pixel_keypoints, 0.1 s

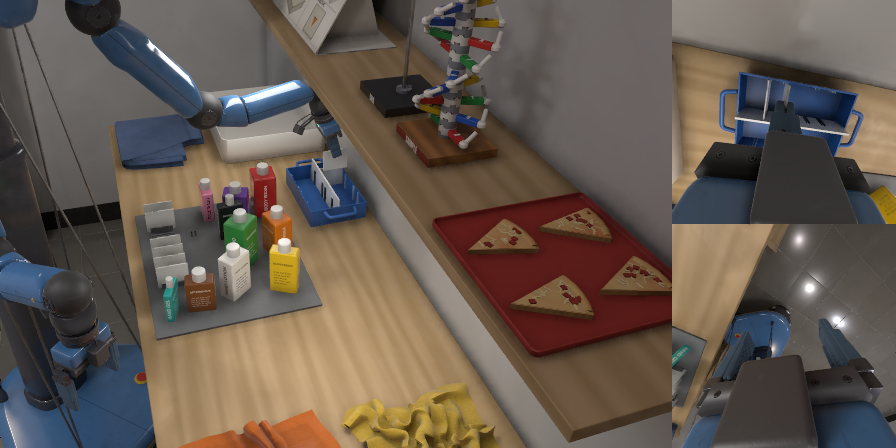R -450 293 1228, -4 80 59, -44 52 -73, 94. L -1 -213 1963, 24 72 65, 34 57 -75, 2. Base. Camera 1133, 4 -80 -59

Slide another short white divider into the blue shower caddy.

R245666500 L489347503499398504497395501 B500500500
